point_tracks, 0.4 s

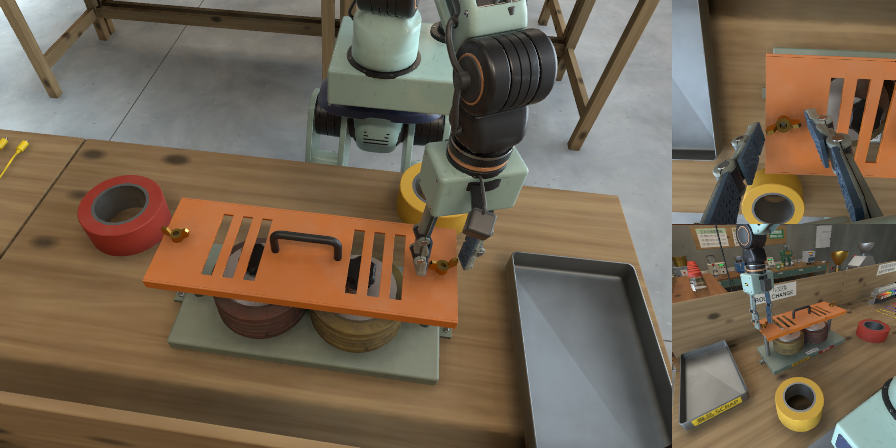R 145 44 638, -1 63 77, -99 12 -11, 52. Base. Camera 729, 1 -63 -77
0: (462.9, 194.9, 0.545)
1: (469.5, 252.5, 0.642)
2: (417.7, 259.3, 0.634)
base: (0.000, 0.000, 0.000)

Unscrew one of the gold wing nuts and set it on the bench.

0: (463.5, 194.3, 0.545)
1: (468.8, 268.5, 0.625)
2: (420.3, 243.1, 0.650)
